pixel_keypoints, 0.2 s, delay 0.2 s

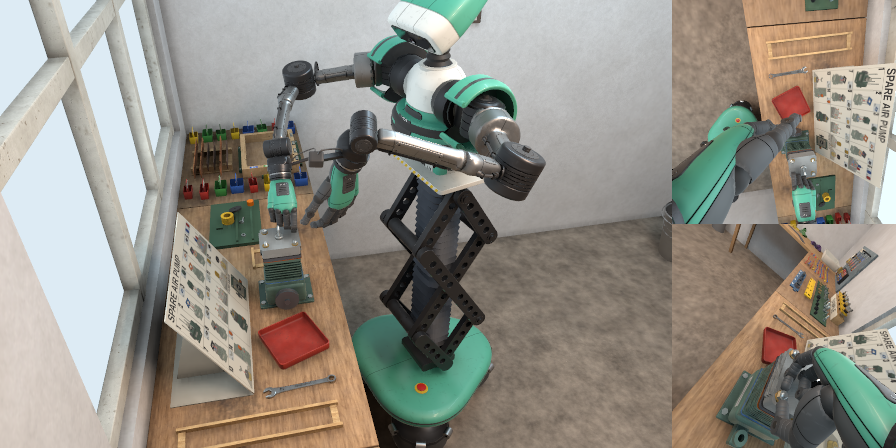R -122 13 1535, 3 83 56, 13 56 -82, 4, tips 17 32 107, 20 59 108, 6 44 69, -10 41 61, -21 40 55. L -54 -62 1178, -62 0 78, -27 -94 -22, 10, tips 69 -88 87, 29 -109 120, 5 -116 127, -18 -110 121, -41 -93 104. Base. Camera 1057, -4 -83 -56

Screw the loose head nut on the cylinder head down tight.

R451449500452503500459509499t500497500i499506500m500500504r500500503l500500502 L510451500471446501475463499t499501500i500500500m500500500r500500500l500500500 B500500499
